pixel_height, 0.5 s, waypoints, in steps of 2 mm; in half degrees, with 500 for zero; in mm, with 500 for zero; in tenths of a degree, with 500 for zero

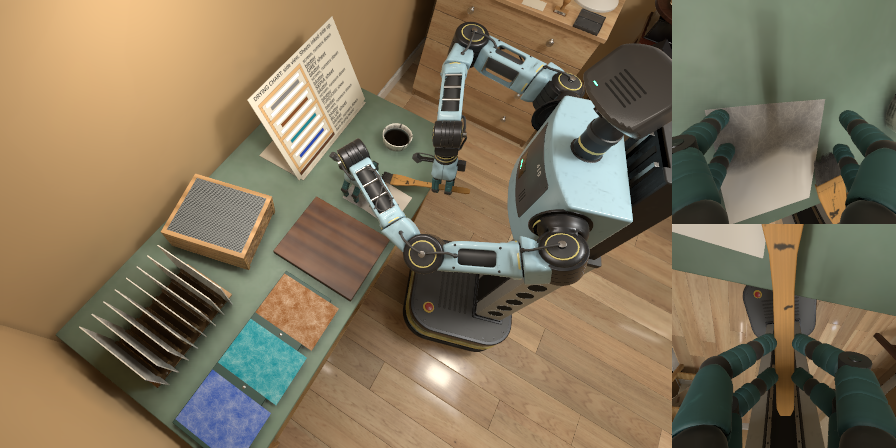R 358 954 616, 23 97 -8, 34 -1 94, 11, tips 19 -13 131, 19 14 131, -19 14 130, -19 -13 131. L 117 1000 659, 19 94 27, 52 -33 79, 99, tips 19 58 131, 19 -58 131, -19 -58 131, -19 58 131. Base. Camera 1853, 3 89 45, 100 -4 0

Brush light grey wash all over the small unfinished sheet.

R423185433501500505489t499523489i501462474m501464475r501535476 L360181424502500499501t500500500i500500501m500500500r500500500 B500500500
